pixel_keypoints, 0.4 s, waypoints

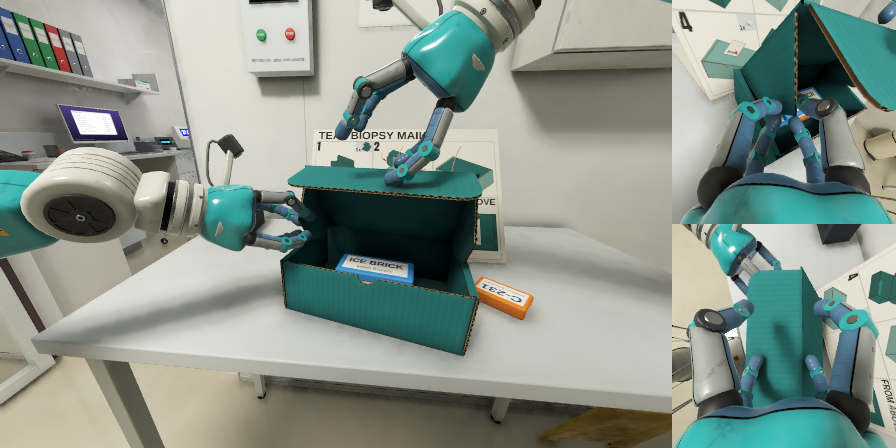R 47 -90 273, -57 60 56, 77 15 62, 84, tips 0 -49 123, 49 0 123, 0 49 123, -48 0 123. L -54 4 343, 79 15 60, 49 -74 -47, 21, tips 0 21 126, 12 0 123, 0 -13 125, -17 0 124. Base. Head 6 21. Camera 1050, 0 -94 -35

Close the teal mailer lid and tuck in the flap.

R628244508504371500565417510t500500500i501500500m500501500r499500500 L368478536470477464451529526t500514497i531500497m500479498r483500499 B500500500
